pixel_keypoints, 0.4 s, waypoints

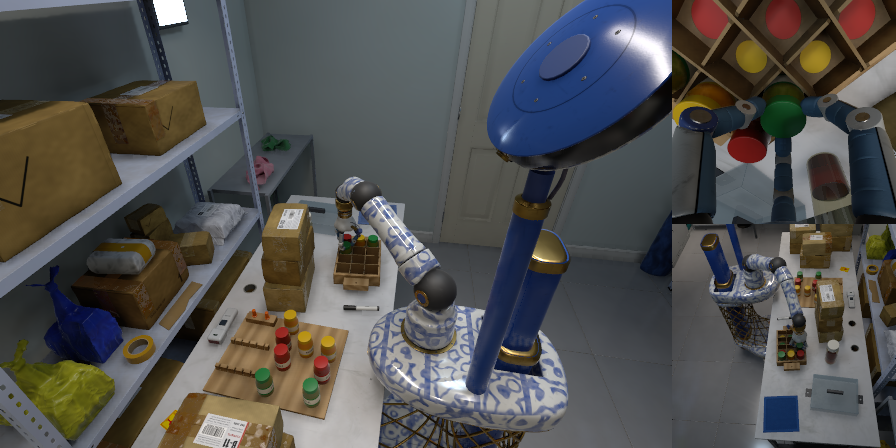R 41 87 1567, 3 83 56, -99 11 -10, 37, tips 0 -27 146, 23 13 146, -23 12 146. Base. Camera 1041, -3 -83 -56

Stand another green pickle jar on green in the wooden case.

R508495501513528501504531502t500508497i491494496m509494496 B500500500
